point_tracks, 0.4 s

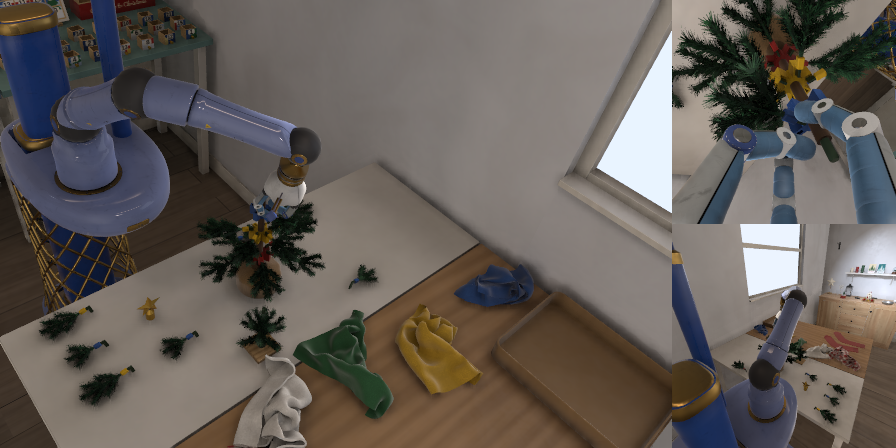R -140 -27 1342, -30 50 81, -63 -74 22, 22, tips 0 19 123, 17 9 146, -16 9 146. Base. Camera 1211, 13 -72 -68
0: (286.2, 182.6, 1.245)
1: (279.7, 218.2, 1.338)
2: (268.6, 204.7, 1.347)
3: (0.000, 0.019, 0.123)
4: (0.017, 0.009, 0.146)
5: (-0.016, 0.009, 0.146)
base: (0.000, 0.000, 0.000)

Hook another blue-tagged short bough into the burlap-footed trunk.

0: (300.0, 171.9, 1.197)
1: (289.0, 209.6, 1.289)
2: (281.0, 194.1, 1.302)
4: (0.017, 0.009, 0.147)
